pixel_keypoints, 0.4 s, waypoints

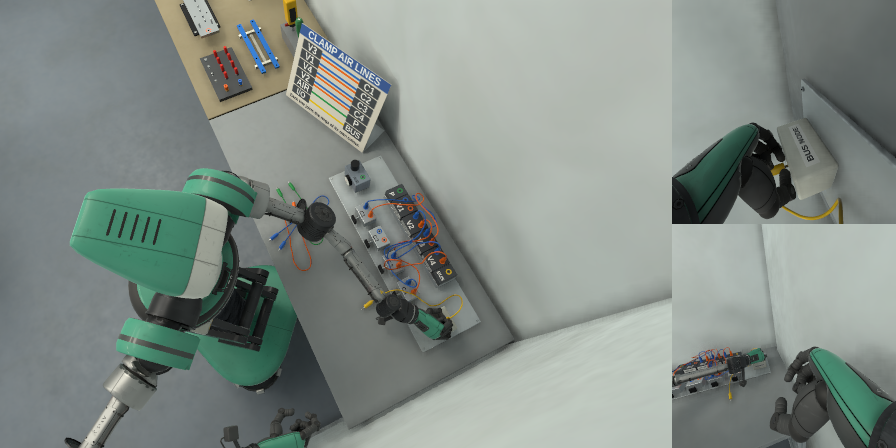R -82 438 1013, 24 -36 90, 97 8 -23, 13, tips 17 27 107, 17 67 108, 6 43 74, -10 41 66, -22 39 60. L 350 299 1350, 81 -19 55, -43 -84 34, 4, tips 17 -33 105, 18 -60 107, 7 -44 66, -10 -41 59, -21 -41 53. Base. Camera 1425, 0 -37 -93

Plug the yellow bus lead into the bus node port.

R446840500457775501472778500t500500500i500500500m500500499r500500500l500500500 L584659496608632498613647496t501501500i500498501m500500505r500500504l500501505 B500500500
